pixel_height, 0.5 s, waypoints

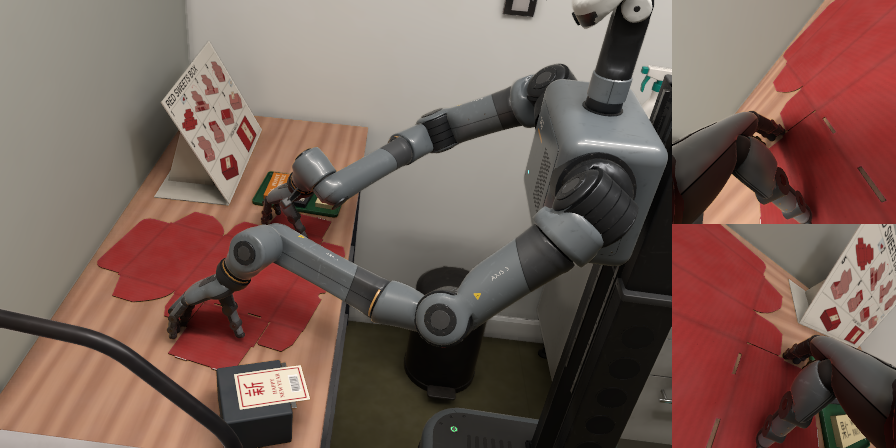R -66 913 1313, 15 99 5, -75 8 66, 96, tips 17 -13 122, 29 107 123, 6 114 124, -18 107 121. L -189 913 960, 4 99 -16, 98 -8 -20, 96, tips 17 13 122, 29 -107 123, 6 -111 124, -18 -107 121. Base. Camera 931, 3 56 82, 100 -6 0

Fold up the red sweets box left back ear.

R311232014498488497493i500498501m500487502 L252342013500507497500i500501500m500508502 B500500500
